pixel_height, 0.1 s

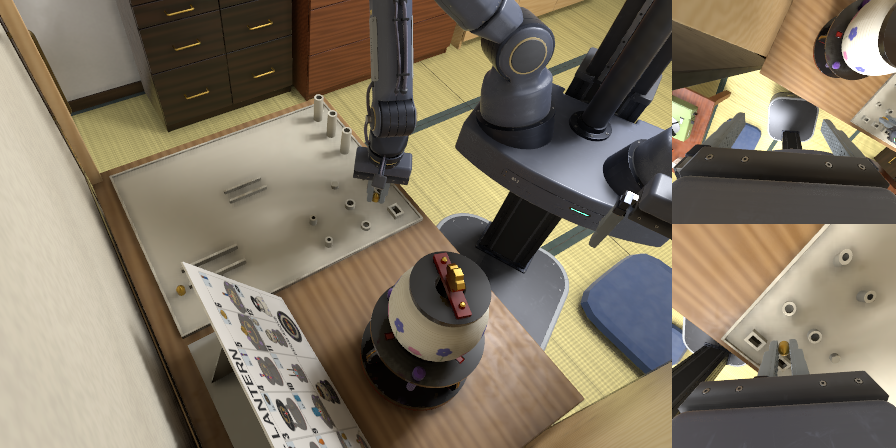R 140 802 651, 0 100 0, -99 0 12, 15. L 444 522 334, 0 100 0, -83 0 55, 110. Base. Camera 861, 5 81 58, 100 -7 0

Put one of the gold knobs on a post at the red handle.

R382197099500495500485 L641259339500500500500 B500500500
